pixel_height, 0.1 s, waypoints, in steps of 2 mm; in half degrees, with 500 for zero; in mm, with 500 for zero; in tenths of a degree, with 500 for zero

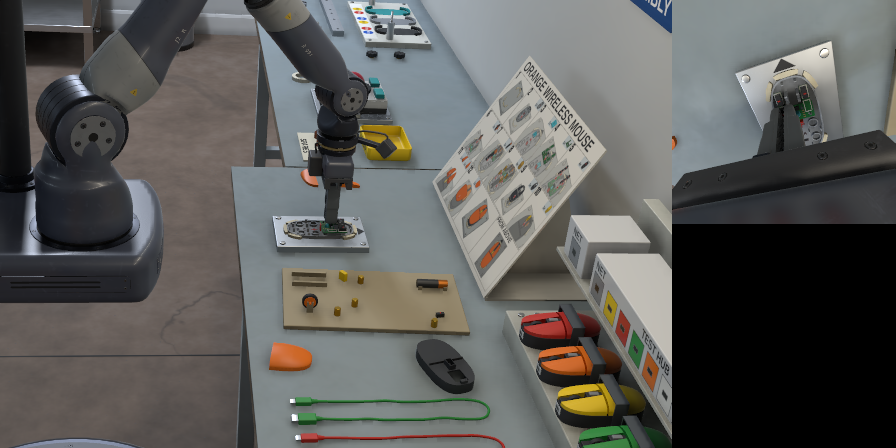R 59 859 1673, 0 100 0, 12 0 -99, 4. Base. Camera 1697, 4 46 88, 100 -8 0

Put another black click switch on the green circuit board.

R330214418500501500508 B500500500
